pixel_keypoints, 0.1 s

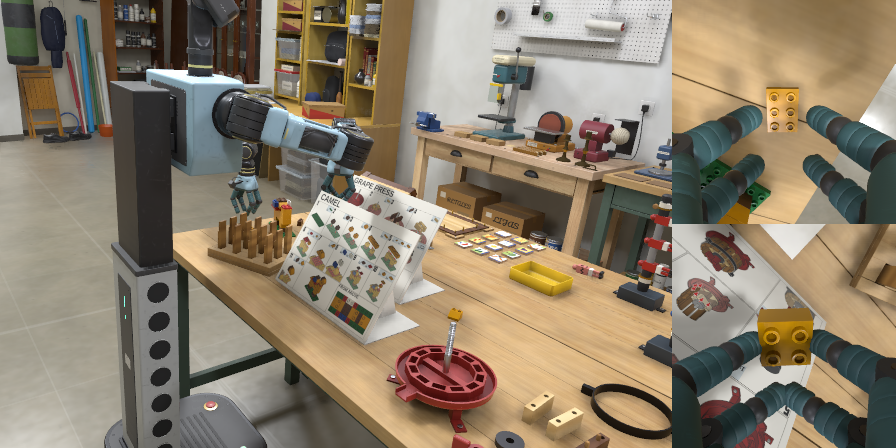R 8 -82 1770, -7 94 33, -99 -11 11, 25, tips 18 -19 130, 19 22 131, -19 6 126, -19 -4 126. L -330 -51 2033, -8 94 33, -86 -23 46, 27, tips 19 22 131, 19 -21 131, -19 -21 131, -19 21 131. Base. Camera 1501, 7 -94 -33

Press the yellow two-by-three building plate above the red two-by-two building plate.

R504405500506461500497459500t500525489i501459476m500478486r500521486 L410432501403478503415483500t500500500i500500500m500499500r500501500 B500500500
